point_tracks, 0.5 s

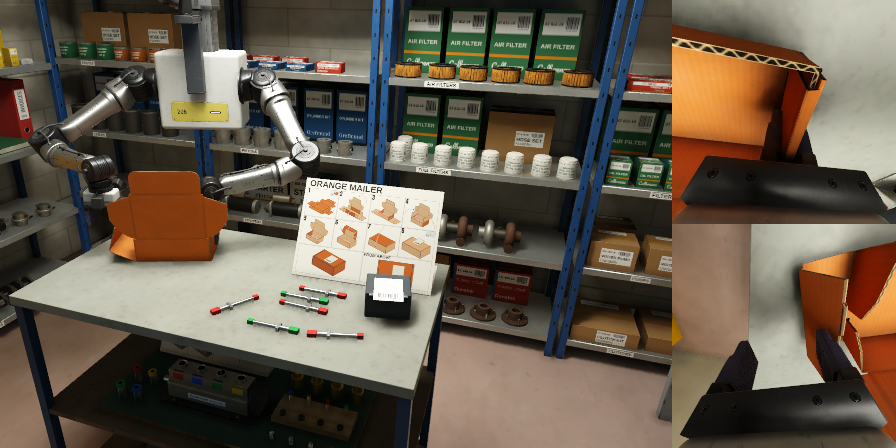R -741 -11 1658, -6 92 39, 100 3 9, 73. L -404 50 1710, -2 92 39, 100 -1 7, 8. Base. Camera 759, 2 -92 -39
0: (99.3, 183.9, 1.611)
1: (88.8, 219.0, 1.654)
2: (118.6, 219.8, 1.662)
10: (210.2, 204.3, 1.663)
11: (217.2, 238.2, 1.711)
12: (208.4, 238.2, 1.709)
base: (0.000, 0.000, 0.000)

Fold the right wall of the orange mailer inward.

0: (121.7, 180.9, 1.613)
1: (110.6, 216.2, 1.656)
2: (140.5, 216.9, 1.664)
10: (209.9, 204.5, 1.664)
11: (215.8, 238.4, 1.712)
12: (209.7, 238.5, 1.710)
